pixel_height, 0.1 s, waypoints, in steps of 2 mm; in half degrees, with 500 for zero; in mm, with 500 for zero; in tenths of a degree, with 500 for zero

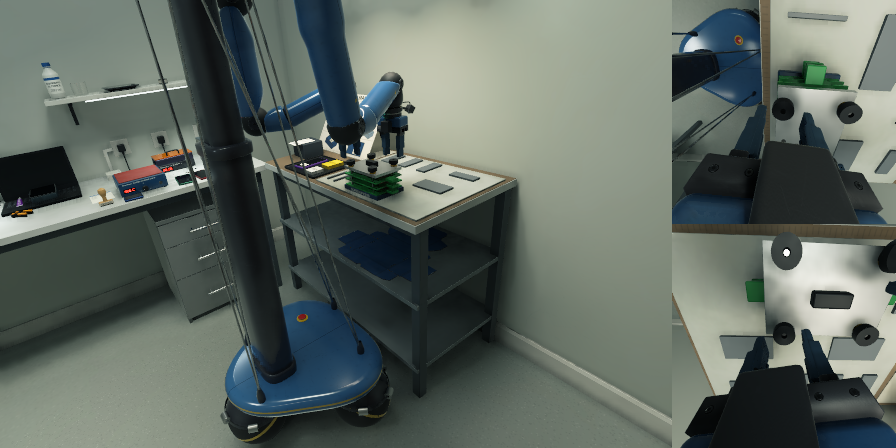R 163 369 1273, 0 100 0, -74 0 67, 46. L 15 368 1314, 0 100 0, 88 0 48, 46. Base. Camera 1296, -4 44 90, 100 10 0

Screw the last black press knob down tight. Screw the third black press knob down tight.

R392151464500501500500 L349152463500492500500 B499500500
